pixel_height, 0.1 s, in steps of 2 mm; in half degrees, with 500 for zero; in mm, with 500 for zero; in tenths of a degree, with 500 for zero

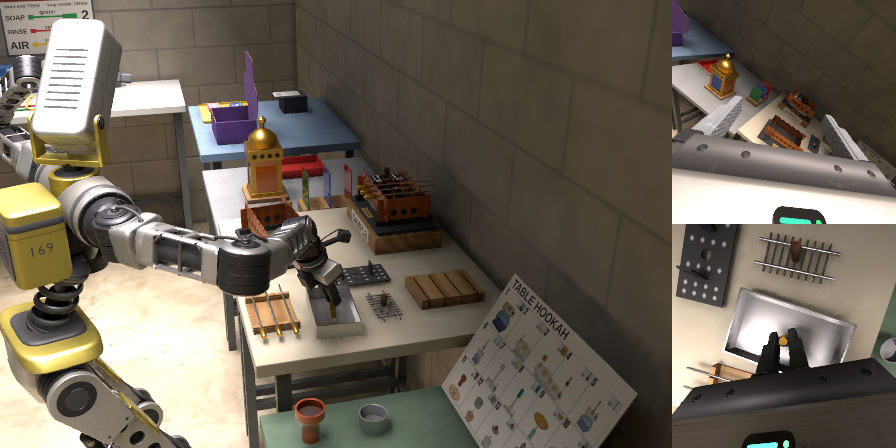R -12 813 1409, 32 91 28, 65 0 -76, 13. L -538 405 1764, 81 23 54, 58 -29 -76, 110. Base. Camera 1705, 0 41 91, 100 1 0

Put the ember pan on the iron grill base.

R331287458500500500487 L117080650
